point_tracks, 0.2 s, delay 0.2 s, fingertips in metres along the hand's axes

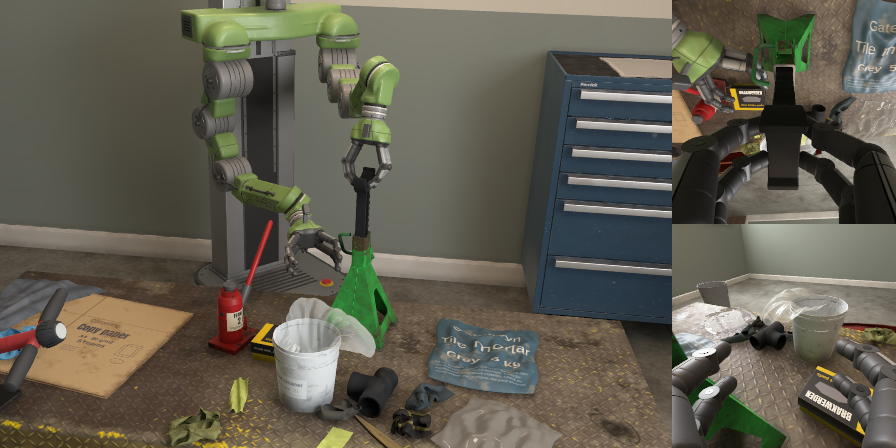R -48 98 1870, 27 62 -74, -96 9 -27, 94, tips 19 -55 146, 18 55 147, -18 55 147, -18 -55 147. L 67 -102 1818, -14 99 8, 94 16 -30, 23, tips 19 19 146, 18 -20 146, -18 -20 146, -18 20 146. Camera 1008, 2 -92 -38
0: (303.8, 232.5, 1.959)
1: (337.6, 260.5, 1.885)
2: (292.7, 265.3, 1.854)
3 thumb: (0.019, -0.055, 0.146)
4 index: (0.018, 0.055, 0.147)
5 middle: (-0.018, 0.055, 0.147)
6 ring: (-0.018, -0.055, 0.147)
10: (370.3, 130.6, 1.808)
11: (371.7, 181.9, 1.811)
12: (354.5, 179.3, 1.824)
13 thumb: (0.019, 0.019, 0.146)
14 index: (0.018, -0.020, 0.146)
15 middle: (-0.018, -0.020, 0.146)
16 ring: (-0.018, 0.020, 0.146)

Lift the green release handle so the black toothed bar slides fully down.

0: (303.9, 232.2, 1.959)
1: (337.7, 260.3, 1.885)
2: (292.5, 265.0, 1.854)
3 thumb: (0.019, -0.056, 0.146)
10: (369.4, 151.8, 1.829)
11: (367.7, 201.9, 1.835)
12: (356.6, 200.1, 1.844)
13 thumb: (0.019, -0.007, 0.133)
14 index: (0.018, 0.019, 0.123)
15 middle: (-0.017, 0.018, 0.125)
16 ring: (-0.017, -0.017, 0.127)
